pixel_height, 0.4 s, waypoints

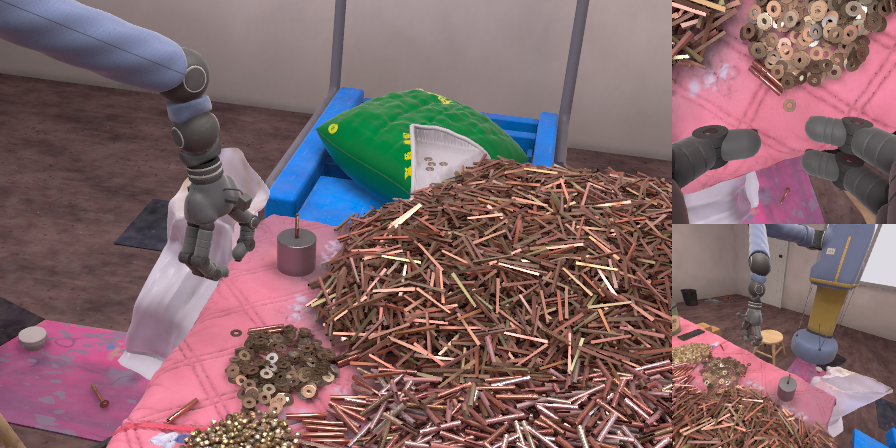R -159 881 1424, 19 98 -1, -60 10 -80, 33, tips 0 -30 158, 15 26 160, -15 26 160. Camera 1023, 2 48 87, 100 -4 0

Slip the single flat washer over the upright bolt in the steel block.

R241303069502501520495t500503500i500500500m500500500
